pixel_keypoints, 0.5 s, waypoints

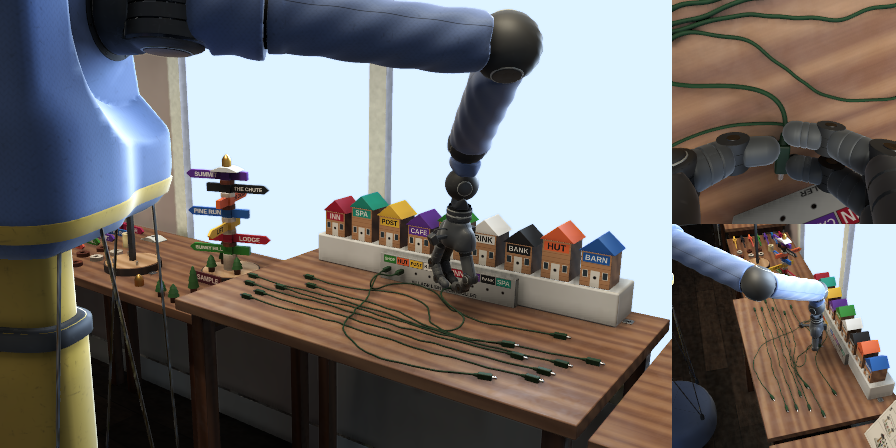R 281 154 1775, -3 93 36, -47 -33 82, 3, tips 0 -15 159, 15 8 160, -15 13 160. Base. Camera 649, 0 -97 -25

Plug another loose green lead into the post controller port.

R577518561572583563567580557t500516490i500487491m500486492 B500500500
